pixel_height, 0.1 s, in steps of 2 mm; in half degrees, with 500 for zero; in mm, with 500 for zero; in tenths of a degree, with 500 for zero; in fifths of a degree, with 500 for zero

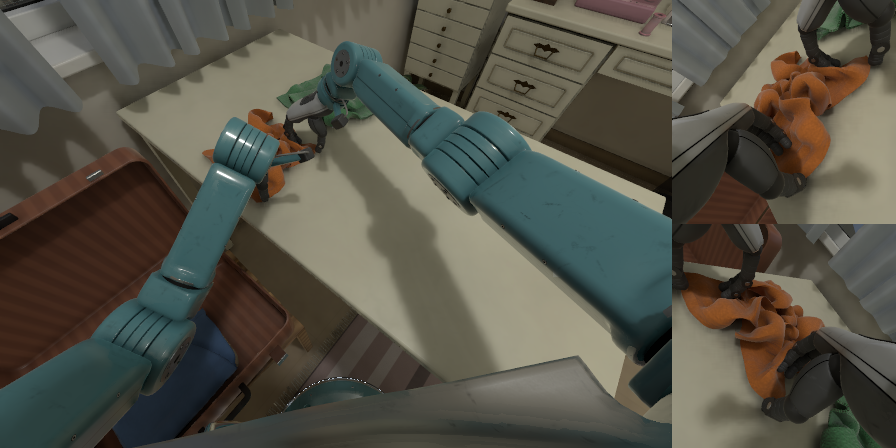R -68 459 507, 0 100 0, -93 0 36, 39, tips 15 20 124, 21 73 125, 4 74 125. L -163 460 377, 0 100 1, 55 1 -84, 38, tips 15 -20 124, 21 -73 125, 4 -73 125. Base. Head -10 58. Camera 1254, 0 85 53, 100 0 0

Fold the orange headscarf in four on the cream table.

R306146395500500500501t500500500i500501501m500500500 L258188395500500500501t500500500i500499500m500500500 E500500
